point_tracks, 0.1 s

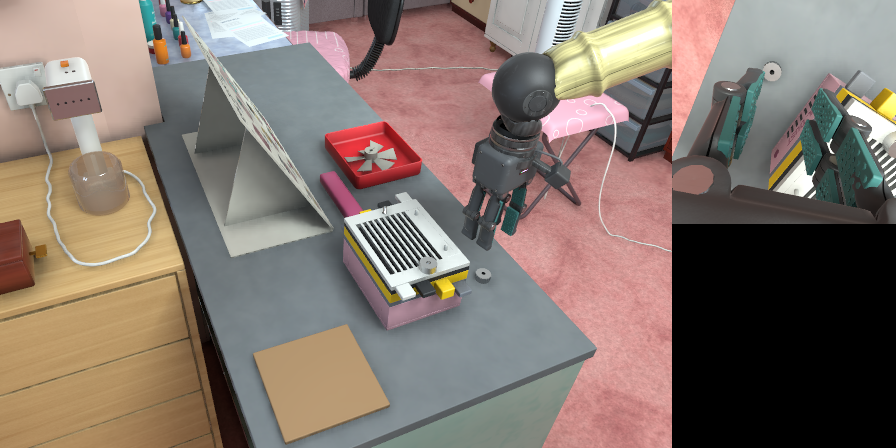R 236 2 890, -3 76 65, -79 39 -48, 44. Base. Camera 705, 2 -76 -65
0: (506.9, 159.1, 0.812)
1: (503.1, 216.3, 0.906)
2: (475.5, 232.6, 0.875)
base: (0.000, 0.000, 0.000)

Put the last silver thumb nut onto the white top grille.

0: (507.4, 179.7, 0.844)
1: (500.9, 230.4, 0.941)
2: (479.9, 251.2, 0.903)
base: (0.000, 0.000, -0.001)
